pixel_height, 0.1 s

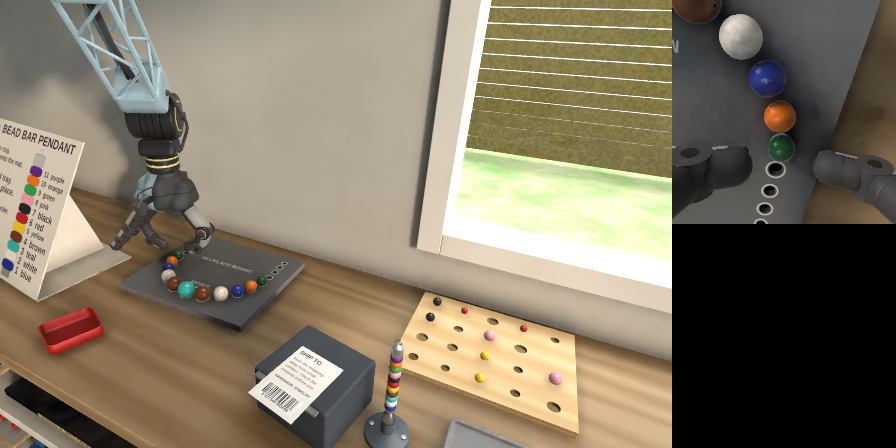R -320 442 748, 0 100 0, -97 0 23, 39, tips 0 -33 158, 30 119 162, 0 30 161, -30 123 158. Camera 480, 2 44 90, 100 -3 0

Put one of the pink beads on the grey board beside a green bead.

R182240062500501500499t500501499i500503497m500500499r500501499
